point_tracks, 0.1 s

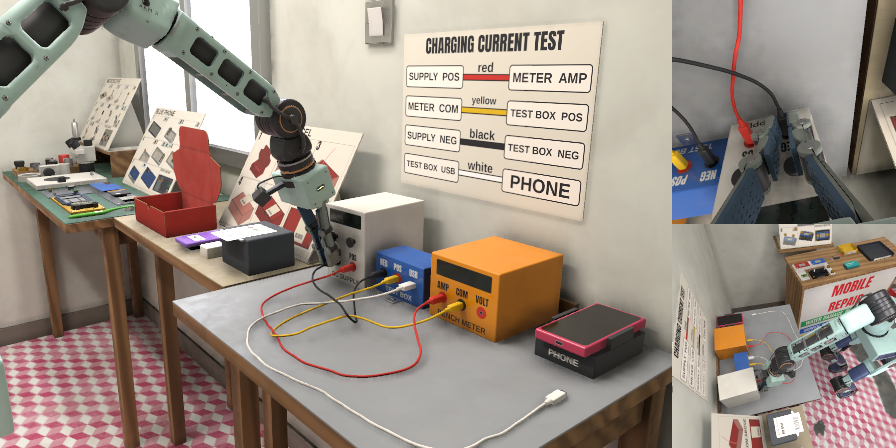R -15 57 1129, 28 84 46, -66 -18 73, 10. Base. Camera 1152, -1 -97 -25
0: (307.9, 198.5, 1.074)
1: (332.1, 254.7, 1.118)
2: (321.9, 251.3, 1.140)
base: (0.000, 0.000, 0.000)

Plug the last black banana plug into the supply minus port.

0: (307.4, 198.4, 1.073)
1: (333.8, 255.7, 1.111)
2: (319.1, 250.9, 1.143)
